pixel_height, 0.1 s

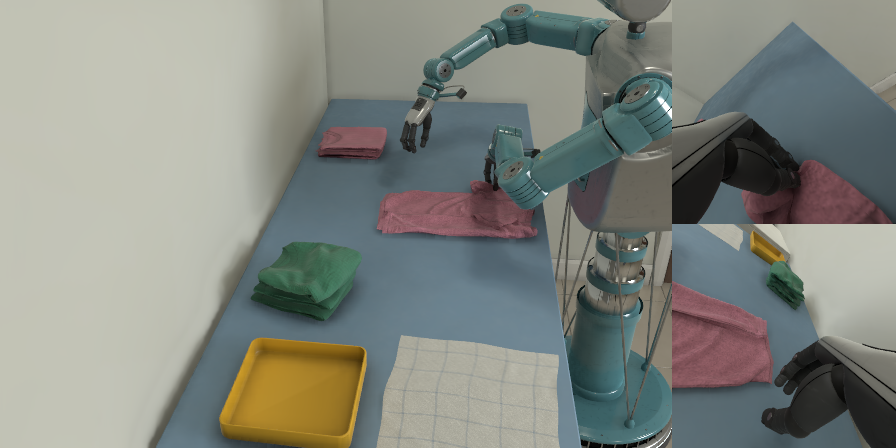R 202 835 1809, 0 100 -1, -72 0 -69, 30, tips 15 24 124, 21 69 125, 4 69 125. L 423 948 1761, 0 100 0, 10 0 -99, 0, tips 15 -40 125, 22 -52 126, 2 -48 125. Base. Camera 966, -2 52 86, 100 4 0

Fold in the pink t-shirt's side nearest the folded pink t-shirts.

R417145131t500500500i500500500m500500500 L494181028502500501500t504463480i497524487m503511494
